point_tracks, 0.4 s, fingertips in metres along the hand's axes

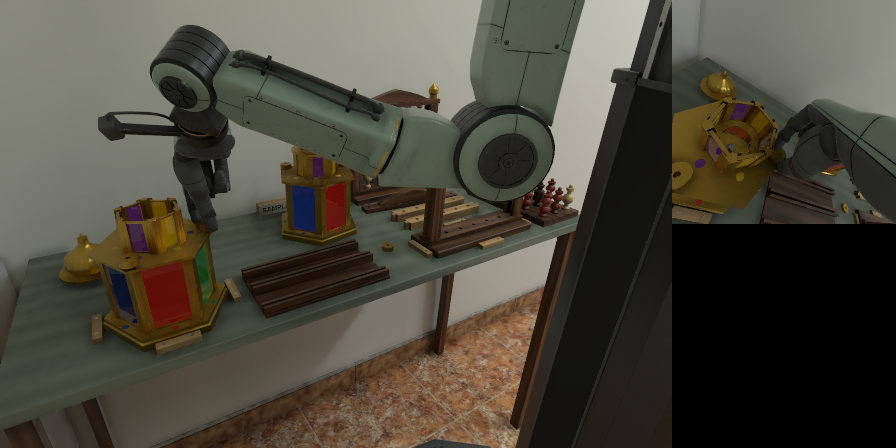R -209 -12 645, 1 89 45, -32 -42 85, 3, tips 10 40 149, 31 72 150, 8 54 83, -13 49 74. Base. Camera 423, -1 -90 -43
0: (189.6, 141.2, 0.591)
1: (203.0, 218.7, 0.635)
2: (202.4, 212.7, 0.655)
3 thumb: (0.010, 0.040, 0.149)
4 index: (0.031, 0.072, 0.150)
5 middle: (0.008, 0.054, 0.083)
6 ring: (-0.013, 0.049, 0.074)
base: (0.000, 0.000, 0.000)

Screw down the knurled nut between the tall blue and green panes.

0: (189.4, 141.3, 0.590)
1: (202.8, 218.5, 0.636)
2: (202.3, 213.3, 0.653)
3 thumb: (0.023, 0.047, 0.146)
4 index: (0.023, 0.065, 0.147)
5 middle: (0.008, 0.054, 0.082)
6 ring: (-0.013, 0.049, 0.075)
